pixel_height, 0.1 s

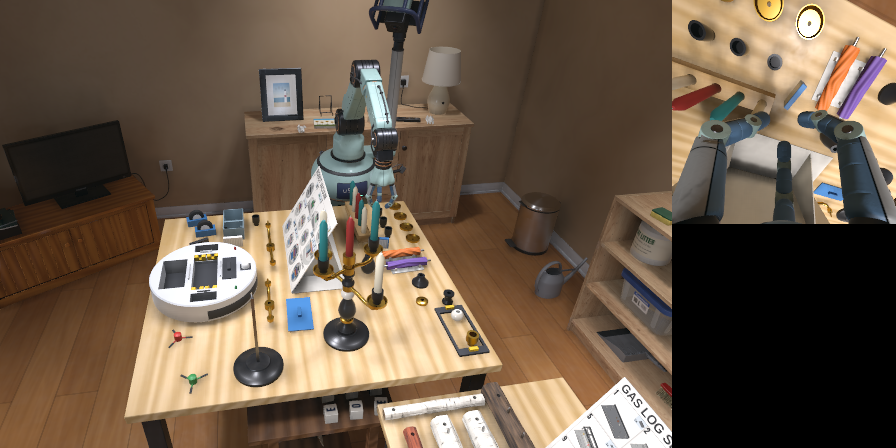R 178 896 1571, 0 100 1, 2 1 -100, 38, tips 0 -27 147, 23 13 147, -23 14 147. Base. Camera 1080, 1 53 85, 100 -2 0

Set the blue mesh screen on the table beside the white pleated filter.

R380214143499507499499i500500500m500500500 B500500500
